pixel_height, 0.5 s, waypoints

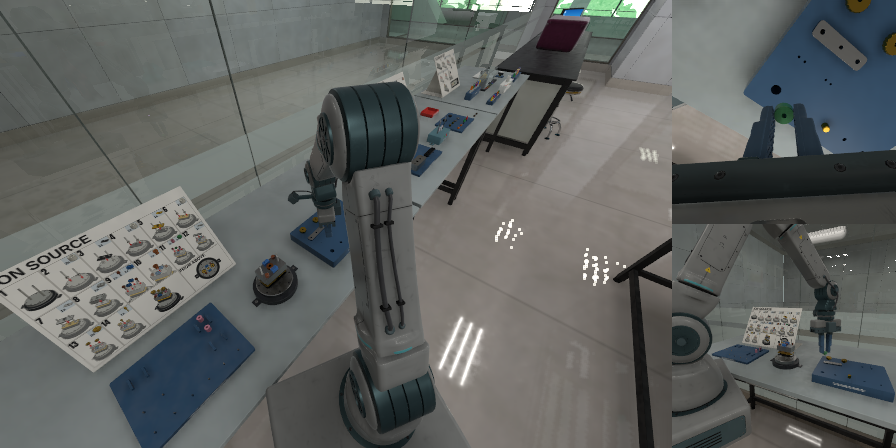R -24 572 539, 7 100 2, -10 -2 99, 18. Base. Camera 698, 0 71 70, 100 0 0

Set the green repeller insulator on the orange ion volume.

R286240172507433481492 B500500500
